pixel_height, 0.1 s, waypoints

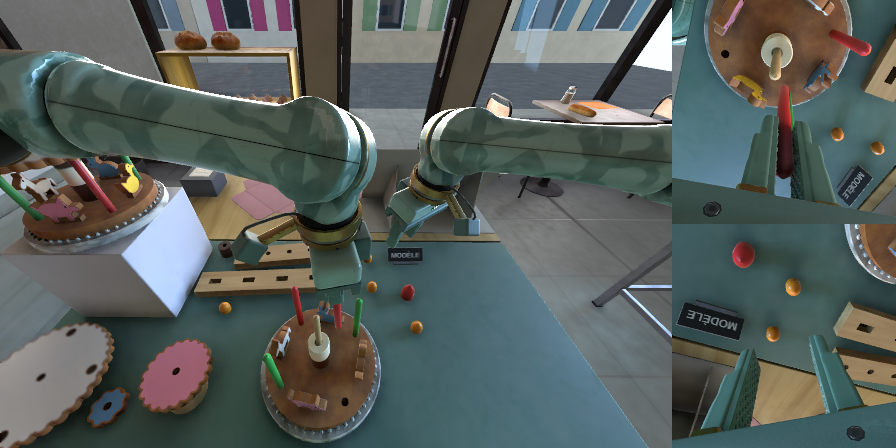R 128 327 338, -13 98 18, -82 -1 -58, 40. L -2 298 196, 5 100 3, -17 -2 99, 11. Base. Head 0 41. Camera 536, 0 66 75, 100 0 0

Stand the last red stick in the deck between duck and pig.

R405232189501501500503 L341327228498508502497 B500500500
